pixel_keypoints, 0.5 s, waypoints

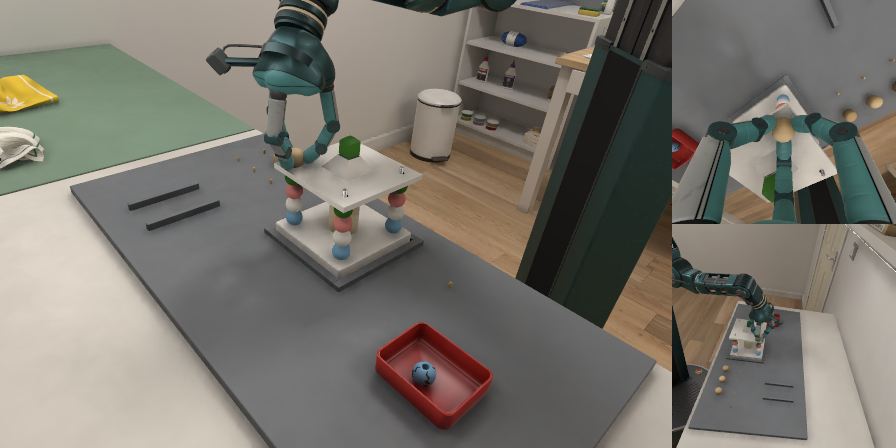R -56 -97 638, -5 82 56, 41 -50 76, 20, tips 0 -19 152, 16 9 151, -15 9 151. Base. Camera 429, 5 -83 -56

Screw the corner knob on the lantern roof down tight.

R458258500448401497467384502t500496500i503502500m497502500 B500500500
